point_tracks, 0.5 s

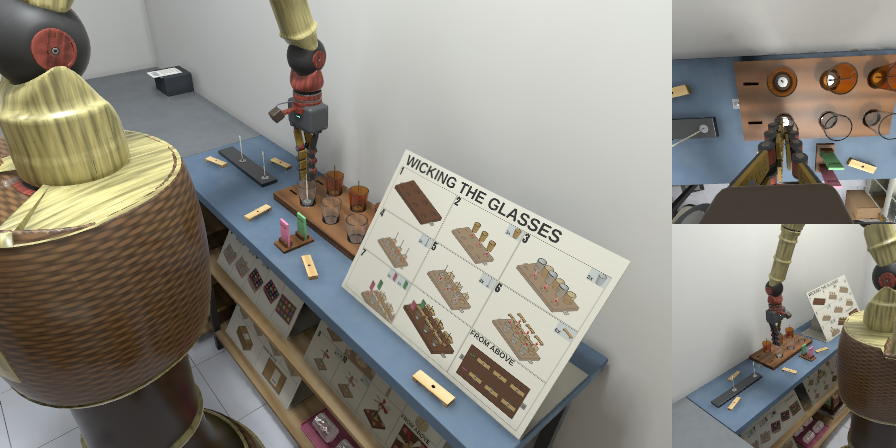R -65 -123 1176, -1 82 57, 61 46 -65, 1. Camera 666, 1 -82 -57
0: (307.1, 125.2, 1.107)
1: (305.6, 170.1, 1.183)
2: (310.7, 173.5, 1.169)

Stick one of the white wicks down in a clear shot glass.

0: (307.4, 126.6, 1.109)
1: (304.2, 170.2, 1.189)
2: (312.8, 176.0, 1.166)
